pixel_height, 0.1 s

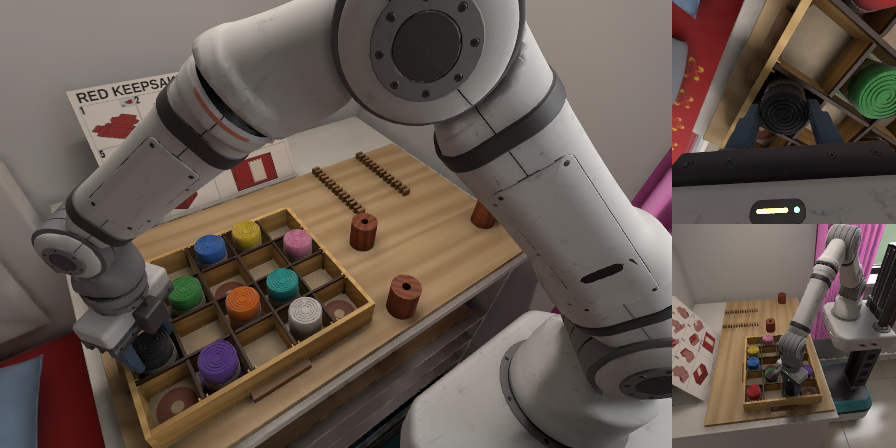R -243 506 272, 0 100 0, 30 0 95, 53. Base. Camera 593, 3 68 73, 100 -5 0

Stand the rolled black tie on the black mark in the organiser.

R148343090500500500518 B500500500
